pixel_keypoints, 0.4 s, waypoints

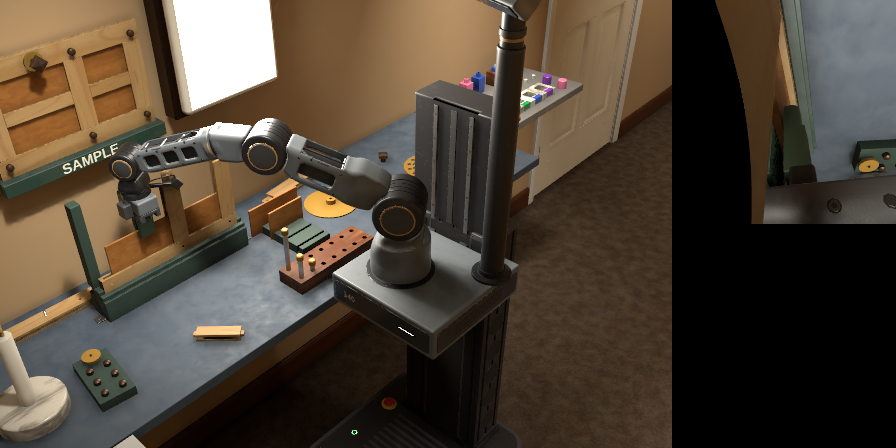R -461 14 1753, 5 83 56, 70 37 -61, 5. Base. Camera 1964, -5 -83 -56

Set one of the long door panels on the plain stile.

R301445504310505502313510505 B500500500
